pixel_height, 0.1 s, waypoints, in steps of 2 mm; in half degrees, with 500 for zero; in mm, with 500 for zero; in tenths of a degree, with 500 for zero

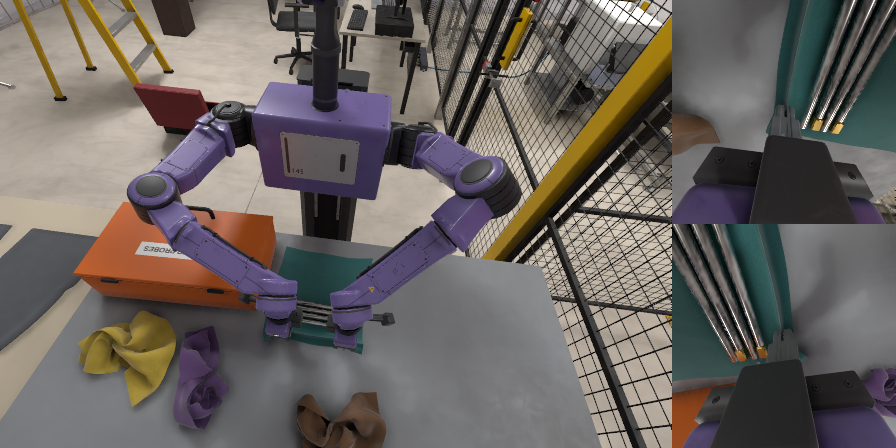R -92 785 274, 0 100 1, -15 1 -99, 2. L 56 785 253, 0 100 0, 15 0 99, 2. Base. Camera 1657, 4 78 62, 100 -4 0

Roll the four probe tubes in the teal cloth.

R285322447500500500499 L344331447500501500498 B500500500
